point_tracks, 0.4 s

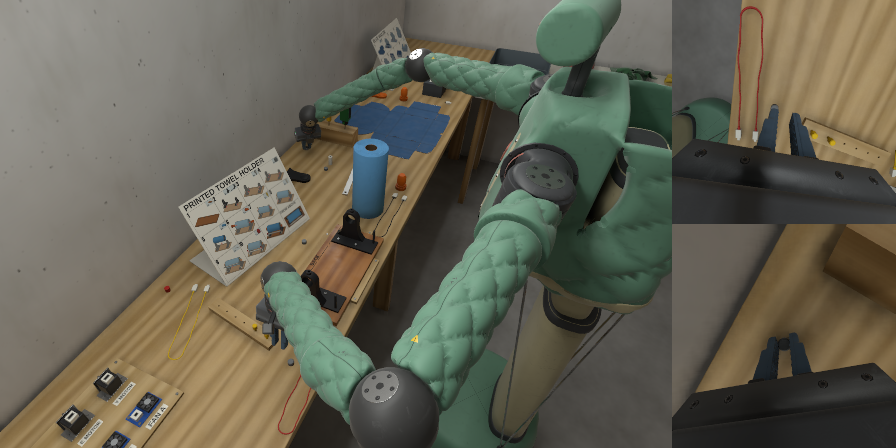R -136 -361 2012, -11 45 89, 95 -22 23, 16. L -145 305 1125, -7 84 54, -91 -28 32, 17. Base. Camera 1098, -1 -75 -67
0: (307.1, 128.4, 1.906)
1: (301.8, 145.8, 2.008)
2: (309.4, 144.4, 2.016)
10: (278.7, 306.9, 1.060)
11: (272.7, 338.2, 1.131)
12: (285.1, 343.5, 1.119)
base: (0.000, 0.000, 0.000)

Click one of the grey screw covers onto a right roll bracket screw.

0: (307.7, 130.1, 1.820)
1: (304.1, 147.8, 1.925)
2: (308.5, 147.0, 1.929)
10: (279.0, 306.9, 1.060)
11: (272.8, 338.3, 1.131)
12: (285.2, 343.5, 1.119)
